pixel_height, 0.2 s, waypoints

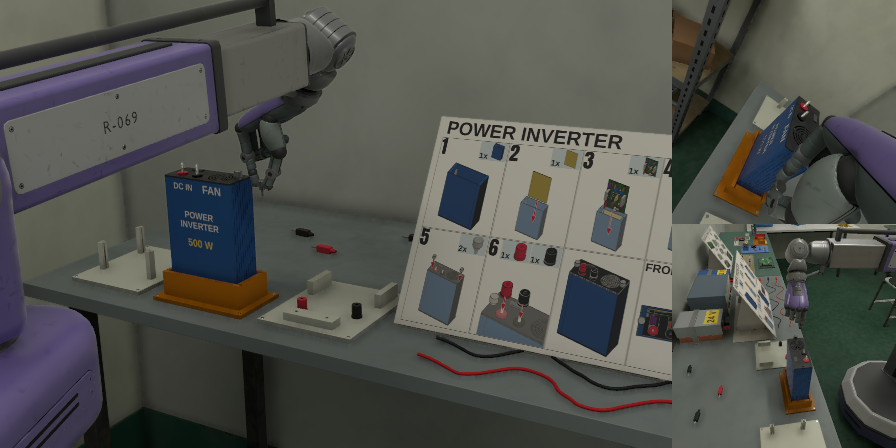R -112 326 1280, 1 100 0, -77 1 63, 0, tips 16 38 121, 16 62 122, 7 33 75, -8 29 69, -17 31 61. Base. Camera 535, -1 29 96, 100 2 0

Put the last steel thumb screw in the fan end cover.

R259170220500501501500t501505498i501496499m500500500r500500498l501500501 B500500500
